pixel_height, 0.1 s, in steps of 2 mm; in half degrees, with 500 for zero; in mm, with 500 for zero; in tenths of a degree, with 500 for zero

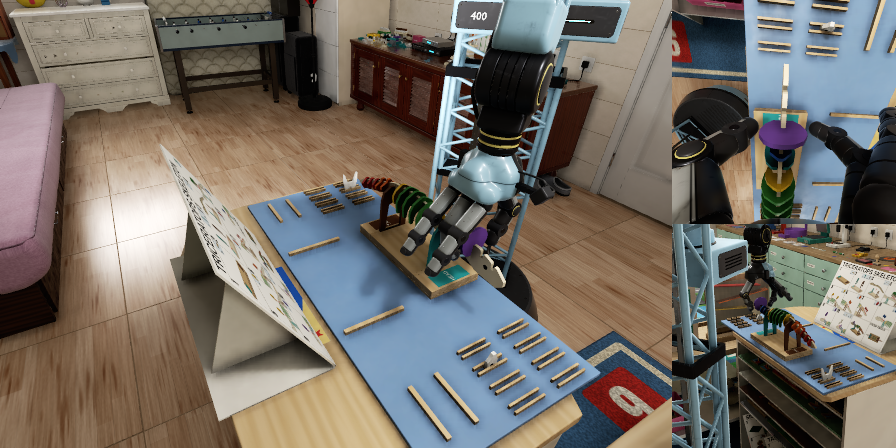R 238 426 571, -3 100 -2, -87 -3 -49, 66, tips 0 -46 172, 30 120 161, 0 44 175, -30 122 160. Base. Camera 1348, 0 56 83, 100 1 0

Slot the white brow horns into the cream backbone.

R473236468500500500491t500505492i500504497m500495493r500503498
